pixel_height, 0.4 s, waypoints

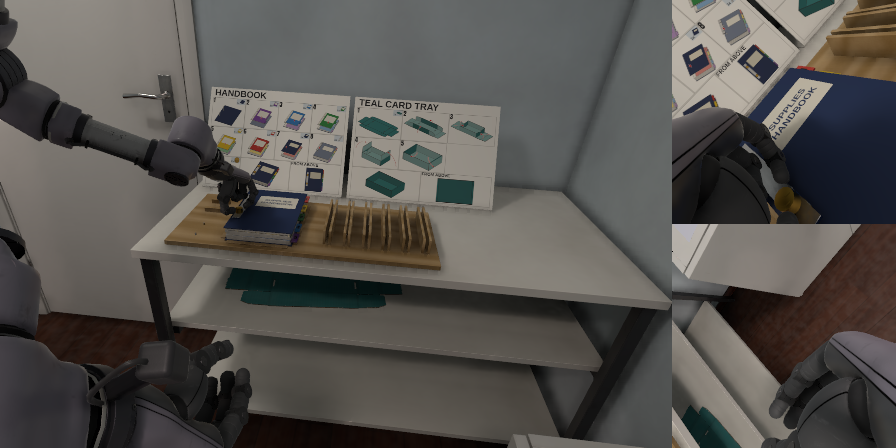R -88 308 265, 15 23 96, 33 91 -27, 16, tips 15 31 124, 22 62 125, 5 62 125, -12 63 122, -31 63 109. L -212 435 837, 0 100 -2, -47 -1 -88, 12, tips 16 -28 108, 23 -66 109, 5 -43 74, -11 -40 66, -27 -38 59. Base. Camera 491, 2 48 88, 100 -5 0

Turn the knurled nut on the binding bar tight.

R228366183500500500501t500500500i500501500m500500501r500500500l500500500 L237211055501399501499t500500500i500501500m500500500r500500500l500500500 B500500500
